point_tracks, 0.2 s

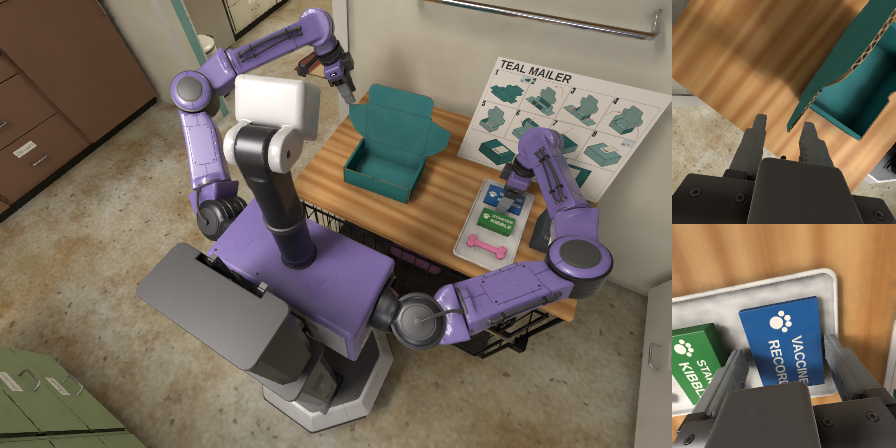R 506 -80 924, 7 53 84, 51 -75 43, 84. L 42 -387 923, 43 44 79, -5 88 -47, 38. Base. Camera 798, -7 -53 -85
0: (523.0, 168.8, 0.823)
1: (500.2, 209.0, 0.902)
2: (509.8, 184.0, 0.947)
10: (331.5, 57.8, 0.829)
11: (348.7, 99.4, 0.910)
12: (349.3, 86.1, 0.937)
base: (0.000, 0.000, 0.000)

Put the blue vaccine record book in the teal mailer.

0: (521.9, 171.0, 0.827)
1: (499.3, 210.7, 0.906)
2: (508.9, 185.7, 0.951)
10: (331.5, 57.9, 0.829)
11: (348.7, 99.5, 0.910)
12: (349.3, 86.2, 0.937)
